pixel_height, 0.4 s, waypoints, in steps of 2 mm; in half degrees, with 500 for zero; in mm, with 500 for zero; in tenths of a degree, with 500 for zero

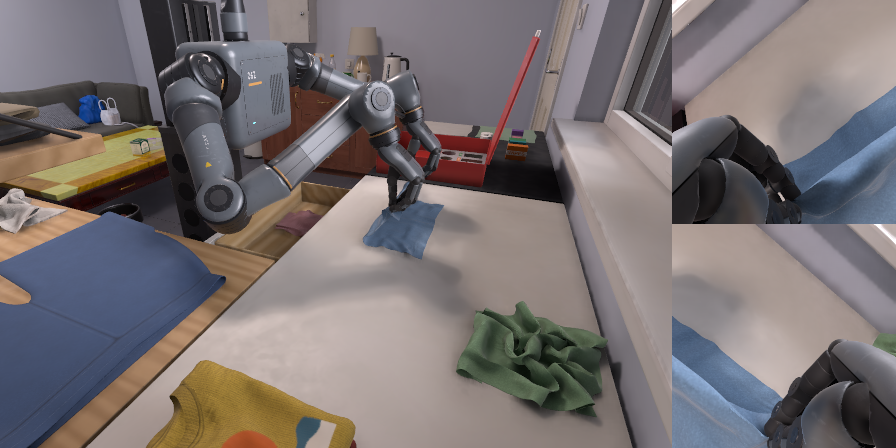R 133 337 739, -20 98 9, 90 21 -38, 0, tips 15 41 124, 24 48 124, 6 52 126, -13 48 121. L 216 341 939, -21 98 8, -89 -22 39, 0, tips 18 -42 122, 24 -57 124, 6 -57 125, -13 -52 121. Base. Camera 1199, 0 47 88, 100 0 0

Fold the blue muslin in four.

R401208424500500501500t508540478i498482490m500485492r500500500 L418177422500500502500t504469483i498519492m500511494r500500500 B500500500
